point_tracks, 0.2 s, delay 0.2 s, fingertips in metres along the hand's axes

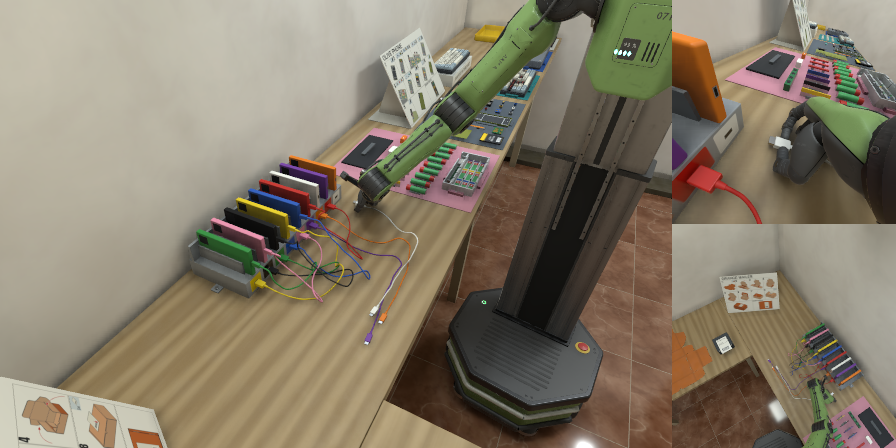R 76 -52 1322, -32 60 73, 49 -56 67, 3, tips 18 33 107, 23 58 108, 7 45 62, -10 43 55. Base. Camera 789, -2 -78 -63
0: (374.8, 179.7, 1.235)
1: (358.0, 208.2, 1.314)
2: (361.4, 204.1, 1.330)
3 thumb: (0.018, 0.033, 0.107)
4 index: (0.023, 0.058, 0.108)
5 middle: (0.007, 0.045, 0.062)
6 ring: (-0.010, 0.043, 0.055)
base: (0.000, 0.000, 0.000)

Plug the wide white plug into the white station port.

0: (374.8, 179.8, 1.234)
1: (357.8, 208.4, 1.314)
2: (361.6, 203.9, 1.331)
3 thumb: (0.018, 0.030, 0.107)
4 index: (0.023, 0.060, 0.108)
